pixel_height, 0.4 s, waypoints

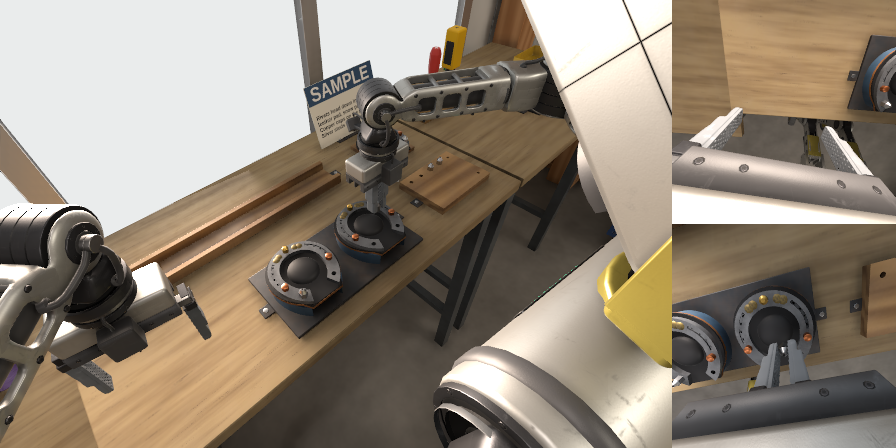R 50 480 518, 0 100 0, 76 0 65, 13. L -248 415 193, 0 100 0, 85 0 53, 110. Base. Camera 582, -4 72 70, 100 6 0

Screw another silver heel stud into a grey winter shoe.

R348234102500500500487 L155353167 B500500500
